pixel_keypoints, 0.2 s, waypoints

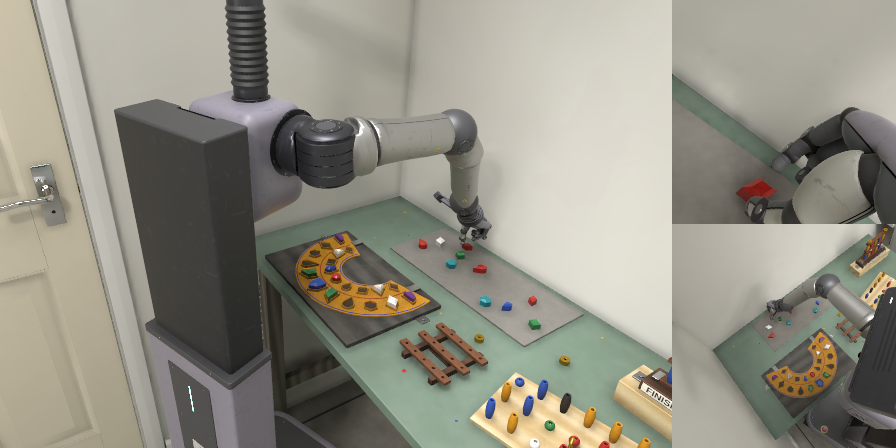R 367 42 1429, -14 73 67, 87 -23 43, 15, tips 13 20 104, 13 59 105, 5 36 62, -8 34 55. Base. Camera 1527, 1 -87 -49

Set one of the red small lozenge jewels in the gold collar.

R644481506627531508634527504t500509500i500492500m500500500r500500500 B501500500
